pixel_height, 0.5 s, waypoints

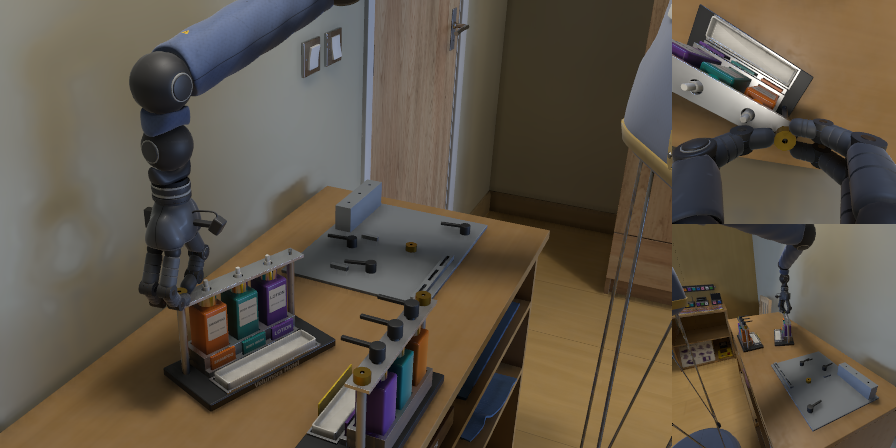R -247 676 1131, 0 100 0, -33 0 -94, 16, tips 0 -22 159, 15 15 160, -15 18 161. Base. Camera 841, 0 43 90, 100 -1 0

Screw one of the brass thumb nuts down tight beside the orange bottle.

R180296166500392500506t500499500i500505500m500503500 B500500500
